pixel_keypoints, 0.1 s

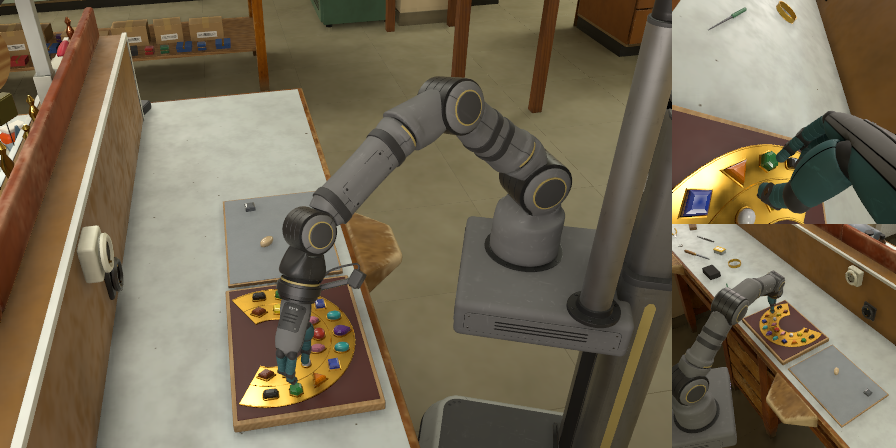R -56 220 1018, 7 76 64, -40 61 -68, 16, tips 13 19 104, 13 59 105, 5 37 61. Base. Camera 808, -3 -82 -57

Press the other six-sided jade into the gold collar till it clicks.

R453639505468702506457732503t500500500i500500500m500500501 B500500500
